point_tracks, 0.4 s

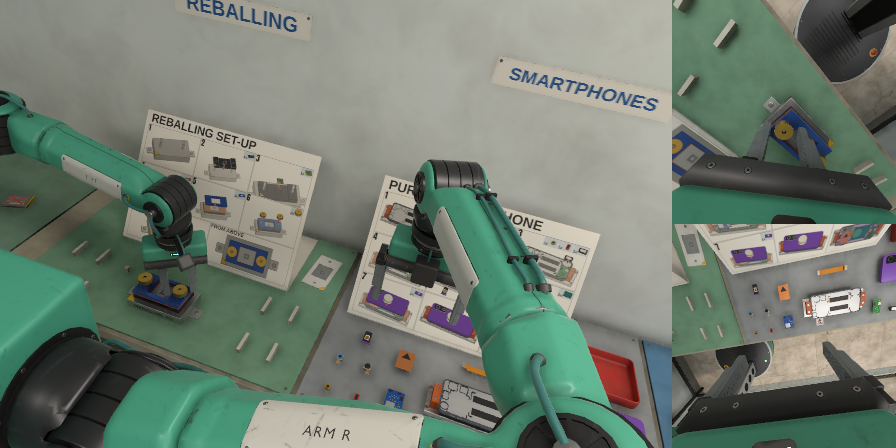R 120 119 744, -11 78 61, 94 28 -19, 110. L -308 123 970, -11 78 61, -95 9 -29, 38. Base. Camera 793, 11 -78 -61
0: (432.8, 241.4, 0.670)
1: (373.2, 288.4, 0.756)
2: (456.8, 315.5, 0.731)
10: (173.1, 238.9, 0.896)
11: (163.0, 287.3, 0.961)
12: (193.8, 283.4, 0.979)
base: (0.000, 0.000, 0.000)

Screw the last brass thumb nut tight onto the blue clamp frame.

0: (432.8, 241.5, 0.670)
1: (373.2, 288.5, 0.756)
2: (456.8, 315.5, 0.731)
10: (159.3, 216.3, 0.852)
11: (149.6, 268.6, 0.917)
12: (182.1, 264.9, 0.934)
